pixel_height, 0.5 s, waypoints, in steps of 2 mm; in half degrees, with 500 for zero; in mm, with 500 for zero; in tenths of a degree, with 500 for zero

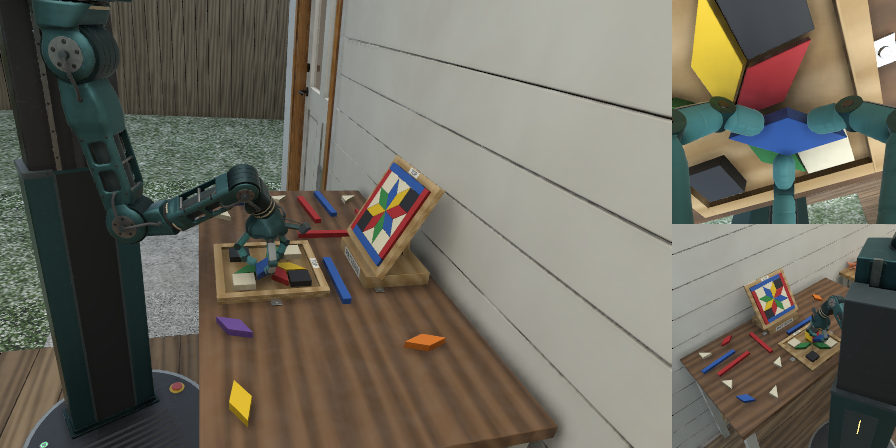R -119 571 960, 0 100 0, -62 0 -78, 39, tips 0 -26 136, 25 14 136, -25 14 136. Base. Camera 1431, 4 42 91, 100 -9 0

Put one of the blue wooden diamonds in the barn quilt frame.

R265272422500500499499t500500500i500500500m500500500 B500500500
